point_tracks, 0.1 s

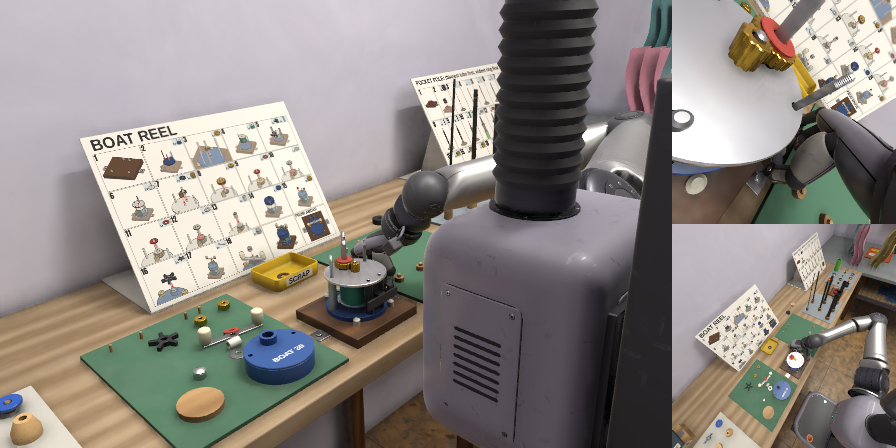R 58 108 946, 5 94 35, -76 -19 62, 10, tips 14 23 90, 15 54 92, 6 38 54, -9 35 49. Base. Camera 429, -5 -94 -35
0: (367.9, 220.0, 0.904)
1: (377.5, 290.7, 0.937)
2: (362.9, 285.9, 0.955)
3: (0.014, 0.023, 0.090)
4: (0.015, 0.054, 0.092)
5: (0.006, 0.038, 0.054)
6: (-0.009, 0.035, 0.049)
base: (0.000, 0.000, 0.000)

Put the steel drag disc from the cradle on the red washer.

0: (367.8, 214.3, 0.901)
1: (375.0, 284.6, 0.936)
2: (365.2, 281.5, 0.949)
3: (0.015, 0.026, 0.089)
4: (0.016, 0.049, 0.090)
6: (-0.009, 0.035, 0.048)
